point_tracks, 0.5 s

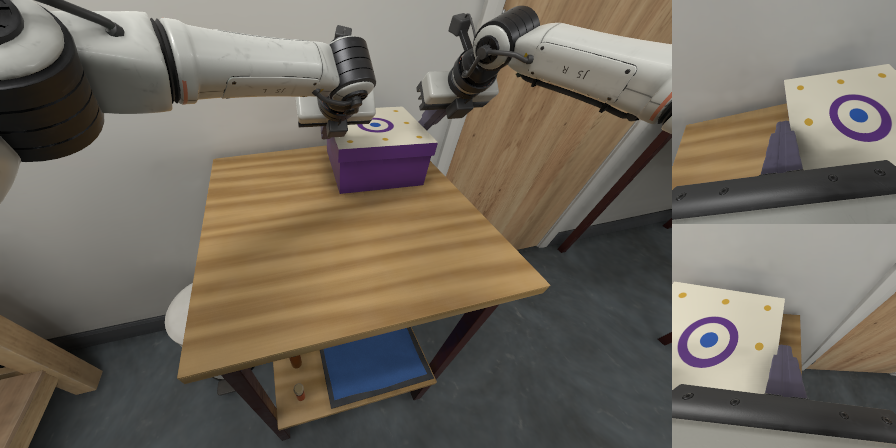R 203 -229 622, -12 10 99, 99 -11 13, 0. L -22 -205 592, -14 -4 99, 98 -10 14, 0. Base. Head 0 44. Camera 366, 0 -72 -69
0: (449.3, 96.1, 0.503)
1: (417.4, 125.7, 0.620)
2: (425.5, 125.2, 0.623)
10: (332.4, 111.5, 0.474)
11: (329.6, 131.2, 0.594)
12: (320.7, 131.7, 0.591)
base: (0.000, 0.000, 0.000)
head: (-0.003, 0.767)

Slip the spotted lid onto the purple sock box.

0: (444.8, 107.0, 0.513)
1: (414.3, 133.2, 0.631)
2: (422.3, 132.5, 0.633)
10: (332.5, 125.0, 0.488)
11: (330.7, 140.5, 0.608)
12: (321.6, 141.3, 0.605)
